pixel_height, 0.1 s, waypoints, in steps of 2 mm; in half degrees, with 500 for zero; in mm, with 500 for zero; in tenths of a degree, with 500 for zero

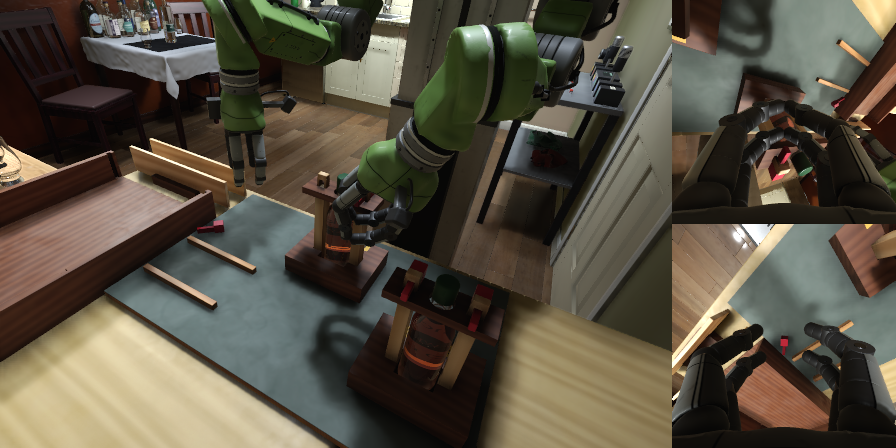R -148 315 589, -4 100 5, 35 6 -94, 45, tips 18 -30 146, 18 31 147, -18 30 147, -18 -30 146. L 44 294 403, -37 89 28, -91 -41 9, 0, tips 18 7 146, 18 -6 146, -18 -6 146, -18 7 146. Base. Camera 1281, 4 59 81, 100 -6 0

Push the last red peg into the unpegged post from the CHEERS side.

R223200455508527500499t500500500i500500500m500501500r500500500 L354225493499500500500t500498499i500505498m500503499r500497499 B500500500
